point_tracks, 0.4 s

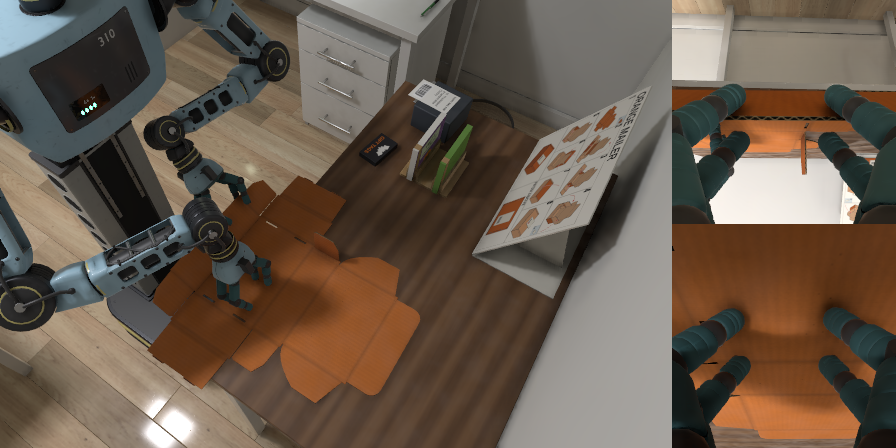R -179 139 1038, 25 65 72, 53 -71 46, 50, tips 19 -33 131, 19 33 131, -19 33 131, -19 -33 131. L -236 -32 1120, 54 70 47, 53 -71 46, 49, tips 19 33 131, 19 -32 131, -19 -33 131, -19 33 131. Base. Camera 1776, 1 -54 -84
0: (227.0, 254.5, 0.952)
1: (239.9, 302.0, 1.022)
2: (260.0, 276.4, 1.055)
3: (0.019, -0.033, 0.131)
4: (0.019, 0.033, 0.131)
5: (-0.019, 0.033, 0.131)
6: (-0.019, -0.033, 0.131)
10: (195.8, 169.1, 1.064)
11: (240.6, 198.3, 1.136)
12: (221.5, 219.6, 1.104)
13: (0.019, 0.033, 0.131)
14: (0.019, -0.032, 0.131)
15: (-0.019, -0.033, 0.131)
16: (-0.019, 0.033, 0.131)
base: (0.000, 0.000, 0.000)

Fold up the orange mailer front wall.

0: (226.9, 257.2, 0.960)
1: (239.3, 304.7, 1.030)
2: (260.1, 278.1, 1.063)
3: (0.019, -0.034, 0.132)
4: (0.019, 0.035, 0.131)
5: (-0.019, 0.034, 0.132)
10: (218.6, 172.2, 1.012)
11: (255.4, 201.5, 1.106)
12: (236.1, 223.8, 1.073)
14: (0.019, -0.033, 0.132)
15: (-0.019, -0.033, 0.132)
